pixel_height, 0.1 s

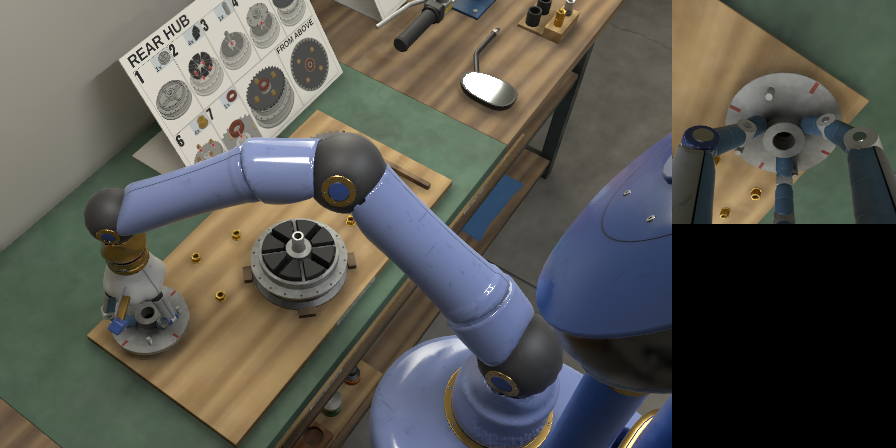R -290 1101 641, 0 100 0, -82 0 57, 40, tips 0 -28 146, 24 14 147, -24 14 147. Camera 1157, 0 80 60, 100 0 0

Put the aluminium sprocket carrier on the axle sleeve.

R147312056500500500483t500508497i488493495m511493495
